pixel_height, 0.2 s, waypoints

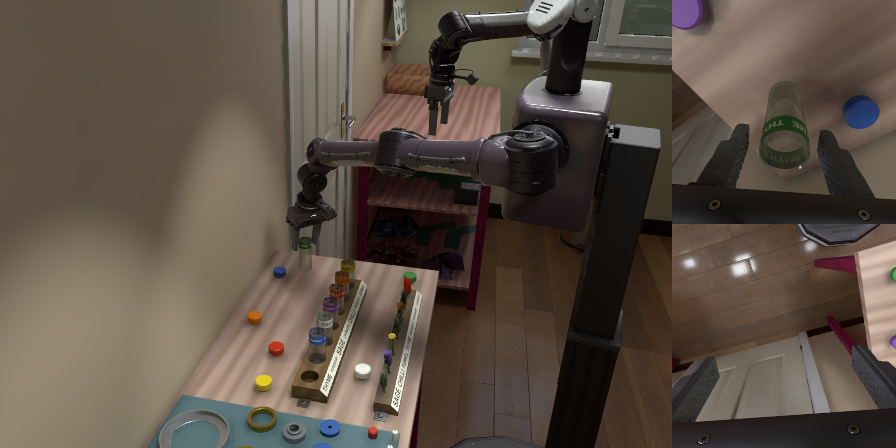R 300 547 1744, 0 100 0, -41 0 -91, 110. L -78 830 1552, -11 98 14, -80 0 -60, 56. Base. Camera 912, 0 44 90, 100 -1 0

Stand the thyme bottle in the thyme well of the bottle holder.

R437124365 L304242083 B500500500
